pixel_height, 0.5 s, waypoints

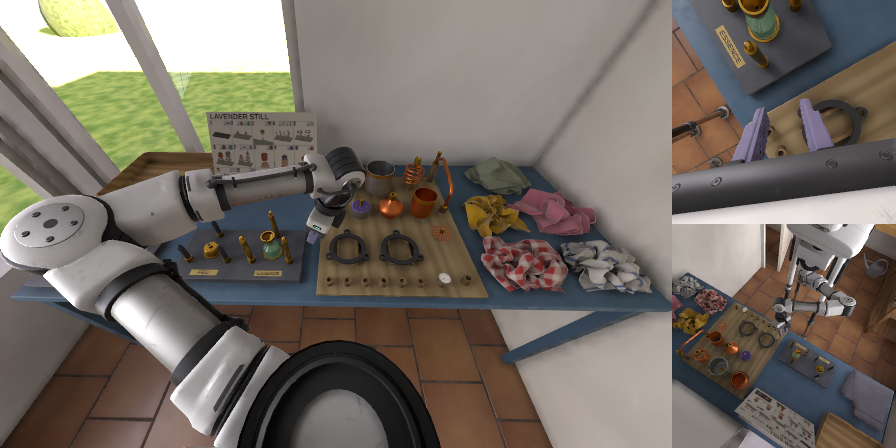R -54 444 379, -31 94 15, 31 -5 95, 36. Base. Camera 608, 0 74 68, 100 0 0

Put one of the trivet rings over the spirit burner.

R341233156490473469500 B500500500
